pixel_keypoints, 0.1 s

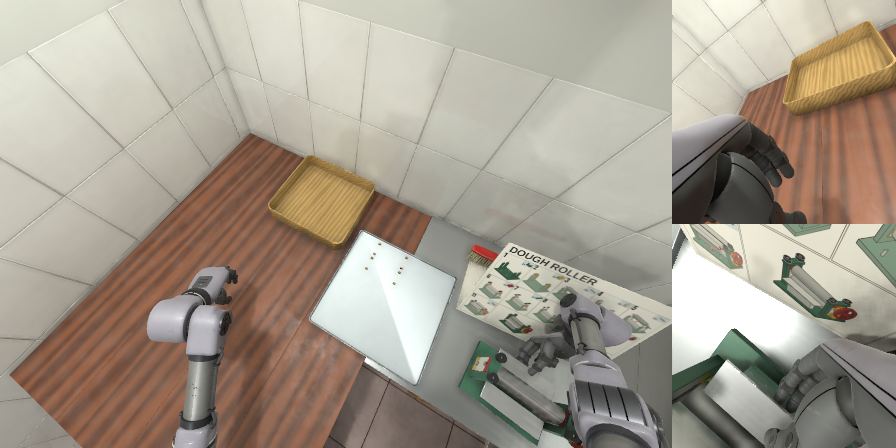R 551 412 749, -58 81 -2, 11 10 99, 24, tips 15 29 124, 22 68 124, 5 69 125, -12 42 61, -27 39 56. L -291 180 719, 0 46 89, 0 89 -46, 33, tips 15 -23 124, 23 -71 126, 5 -71 126, -11 -40 66, -27 -37 59. Base. Head 0 63. Camera 929, 0 -45 -89

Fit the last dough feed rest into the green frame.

R713661500693717506686708494t500499500i500498501m500498500r500499504l500499503 L376578500392612497396580503t500500500i500499500m500500499r500499499l500500500
